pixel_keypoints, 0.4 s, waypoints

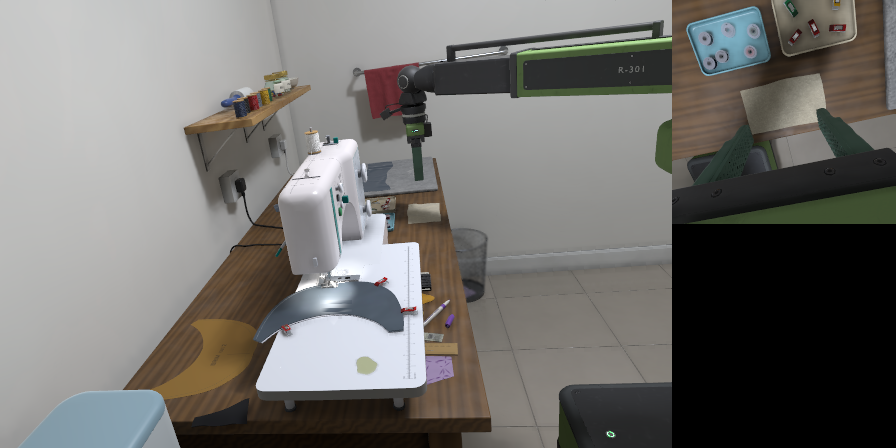R 237 -150 1379, 14 92 36, 14 -37 92, 81. Camera 1253, -15 -92 -35

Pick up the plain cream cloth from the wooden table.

R580409525584476525584460524
